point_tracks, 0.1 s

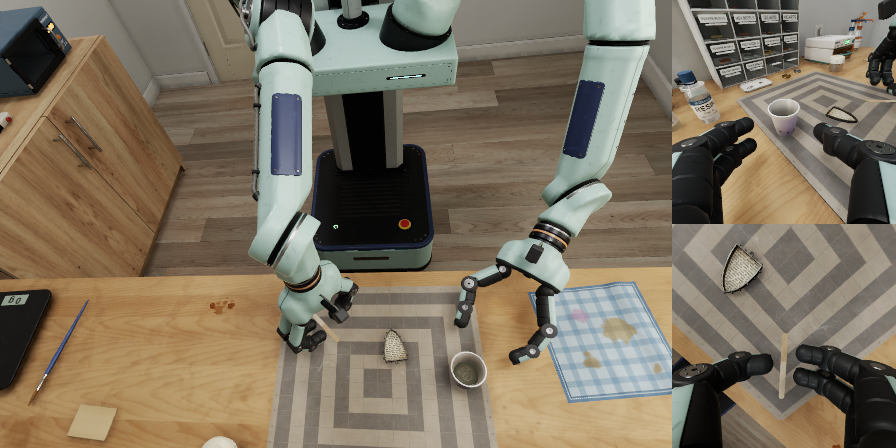R -19 188 737, 18 61 77, -74 60 -30, 24, tips 0 -24 158, 15 23 160, -15 22 160. L 263 187 664, -53 85 -3, -76 -46 46, 77, tips 0 50 177, 15 -49 178, -15 -49 178. Camera 744, -14 -57 -81
0: (310.7, 293.0, 0.644)
1: (333.7, 315.1, 0.744)
2: (316.2, 330.8, 0.731)
3: (0.000, -0.024, 0.158)
4: (0.015, 0.023, 0.160)
5: (-0.015, 0.022, 0.160)
10: (526.6, 273.0, 0.668)
11: (464.0, 316.8, 0.686)
12: (517.7, 350.5, 0.642)
13: (0.000, 0.050, 0.177)
14: (0.015, -0.049, 0.178)
15: (-0.015, -0.049, 0.178)

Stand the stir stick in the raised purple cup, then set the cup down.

0: (315.4, 300.5, 0.656)
1: (334.2, 320.7, 0.757)
2: (319.9, 333.6, 0.746)
3: (0.000, -0.021, 0.157)
4: (0.015, 0.020, 0.159)
5: (-0.015, 0.020, 0.159)
10: (515.2, 289.3, 0.673)
11: (455.2, 333.9, 0.685)
12: (504.8, 365.9, 0.644)
13: (0.000, 0.047, 0.177)
14: (0.015, -0.045, 0.178)
15: (-0.015, -0.045, 0.178)
